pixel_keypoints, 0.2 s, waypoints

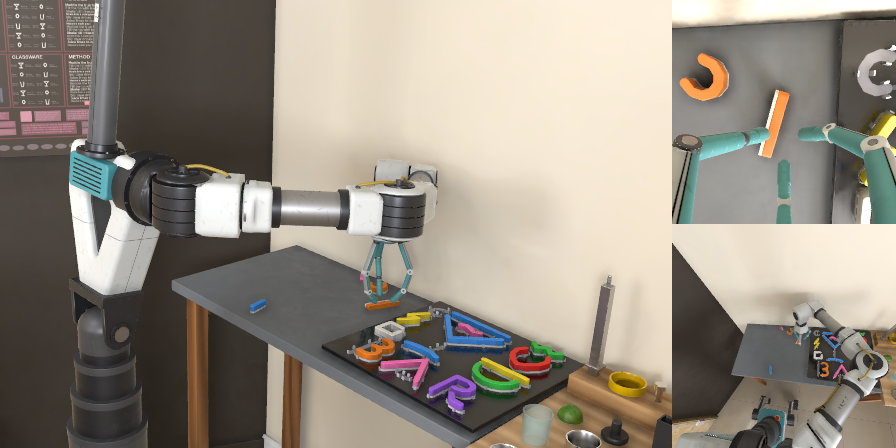R 110 170 1979, -5 95 32, 20 32 -93, 37, tips 0 -25 200, 22 12 199, -21 12 200. Base. Camera 833, 5 -94 -32

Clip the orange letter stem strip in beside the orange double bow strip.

R553535501543599499554612502t500500500i500500500m500500500 B500500500
